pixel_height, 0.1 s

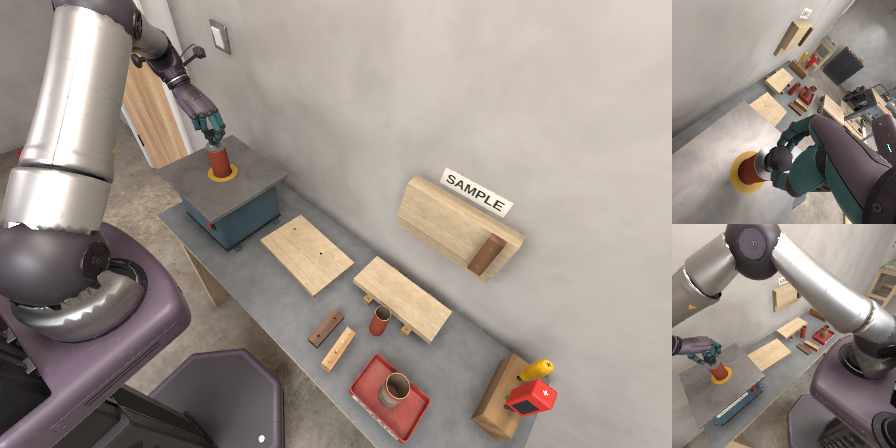R -322 526 762, 0 100 0, 82 0 -57, 34, tips 14 22 124, 24 71 125, 6 71 125, -10 42 57, -22 42 51. Base. Camera 876, 5 76 64, 100 -7 0

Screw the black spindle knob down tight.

R211132350499548500486t500501500i500499500m500499500r500499500l500500500 B500500500
